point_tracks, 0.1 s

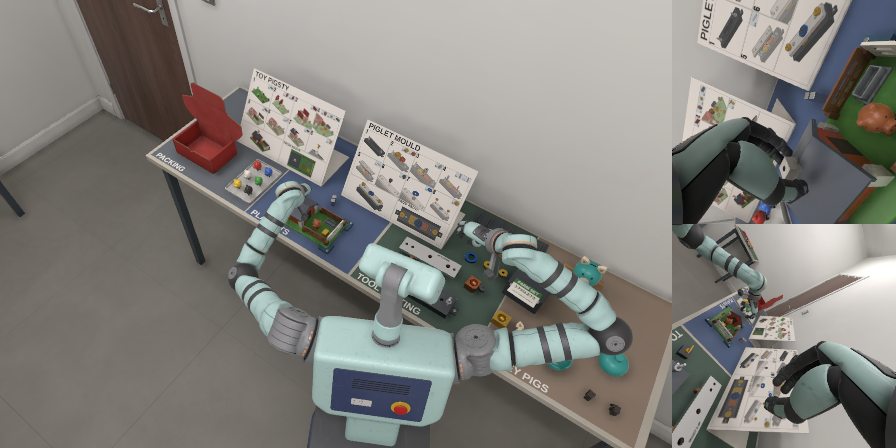R 351 38 1346, -1 21 98, -67 -72 15, 14, tips 13 26 104, 18 52 105, 3 53 105. L -128 -85 1731, -30 34 89, -57 68 -45, 31, tips 13 -17 105, 18 -61 105, 3 -61 106. Base. Camera 1420, 2 -60 -80
0: (477.9, 228.0, 1.229)
1: (469.5, 241.6, 1.344)
2: (460.6, 232.5, 1.349)
3: (0.013, 0.026, 0.104)
4: (0.018, 0.052, 0.105)
5: (0.003, 0.053, 0.105)
10: (306.5, 184.3, 1.624)
11: (293.5, 203.5, 1.720)
12: (302.5, 193.8, 1.743)
13: (0.013, -0.017, 0.105)
14: (0.018, -0.061, 0.105)
15: (0.003, -0.061, 0.106)
base: (0.000, 0.000, 0.000)

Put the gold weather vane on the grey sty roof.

0: (477.9, 228.0, 1.229)
1: (469.4, 241.6, 1.344)
2: (460.7, 232.6, 1.349)
10: (306.3, 181.1, 1.607)
11: (293.2, 200.6, 1.702)
12: (302.2, 190.8, 1.726)
